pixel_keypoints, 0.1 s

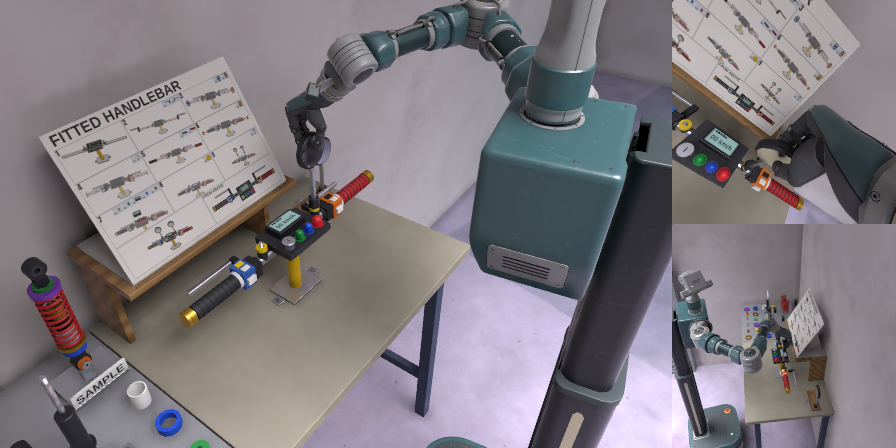R -62 -167 1142, 2 78 63, -84 -32 43, 17, tips 11 23 123, 22 55 127, 5 56 128, -13 57 122, -28 86 110. Base. Camera 924, -3 -78 -62

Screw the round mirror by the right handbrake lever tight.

R468300499481384498462377499t501495500i499503497m500507499r500506500l501504499 B500500500
